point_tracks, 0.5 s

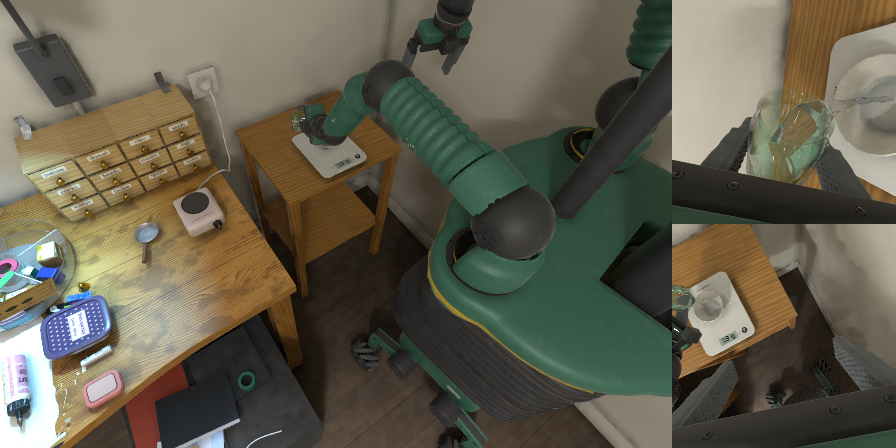R 221 -378 928, -11 34 93, 95 -26 20, 110. L -99 -332 1181, -36 -36 86, 16 88 44, 64. Base. Camera 1580, 2 -58 -82
0: (442.0, 31.3, 0.816)
1: (400.1, 75.6, 0.915)
2: (446.9, 66.6, 0.941)
10: (315.6, 123.2, 1.078)
11: (306.2, 131.3, 1.199)
12: (301.1, 104.5, 1.162)
base: (0.000, 0.000, 0.000)

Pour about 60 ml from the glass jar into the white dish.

0: (442.0, 31.3, 0.816)
1: (400.1, 75.7, 0.914)
2: (447.0, 66.6, 0.941)
10: (316.1, 123.0, 1.079)
11: (305.3, 129.7, 1.197)
12: (302.7, 105.8, 1.166)
